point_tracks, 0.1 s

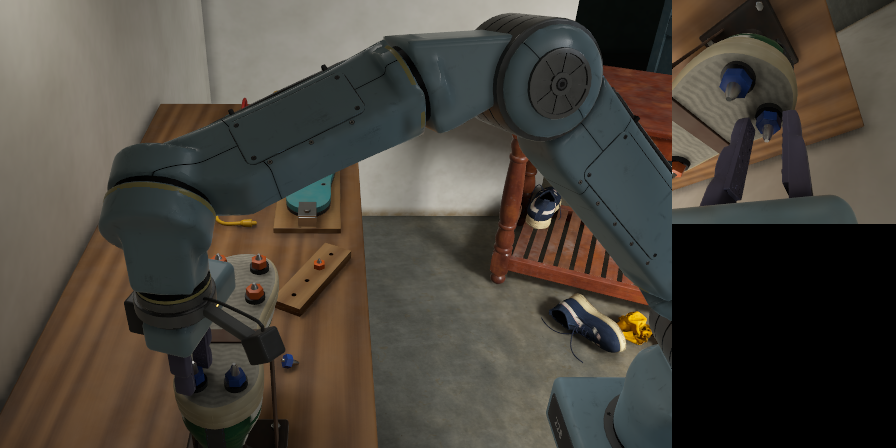R -140 144 639, -2 83 55, -28 53 -80, 26. Camera 681, 1 -83 -55
0: (171.7, 275.9, 0.572)
1: (197.3, 359.9, 0.657)
2: (175.1, 394.4, 0.621)

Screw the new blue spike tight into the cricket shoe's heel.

0: (178.9, 275.5, 0.573)
1: (192.6, 359.5, 0.658)
2: (193.3, 394.9, 0.620)
